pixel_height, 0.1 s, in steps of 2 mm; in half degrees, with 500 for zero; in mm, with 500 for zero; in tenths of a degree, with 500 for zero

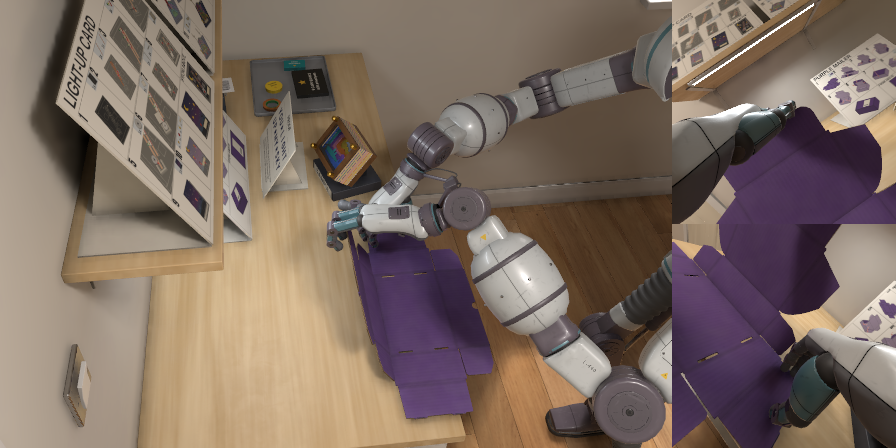R 136 1240 1204, 0 100 -1, -88 0 -47, 60, tips 21 18 153, 30 98 154, 6 99 154. L 51 1050 971, -44 90 2, 90 44 -2, 0, tips 84 -117 98, 33 -100 130, 7 -105 137. Base. Camera 2063, 1 71 71, 100 -1 0

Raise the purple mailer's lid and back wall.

R386236405500501500500t502501500i500502500m499500501 L383244511499500511500t499500500i500502499m500500500 B500500500
